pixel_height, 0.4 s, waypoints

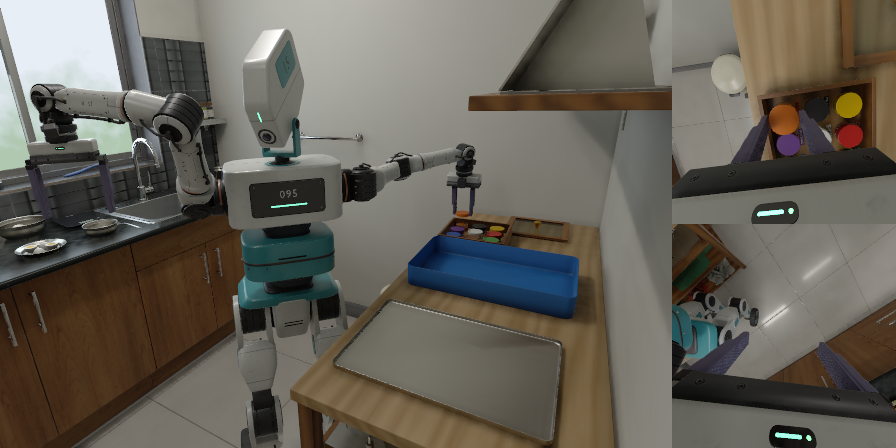R -630 255 921, 0 100 0, -97 0 -26, 128. L 520 506 1605, 7 99 10, 86 0 -51, 55. Base. Camera 614, -1 32 95, 100 3 0

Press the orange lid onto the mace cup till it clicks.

R079209359 L461221063500500500491 B500500500
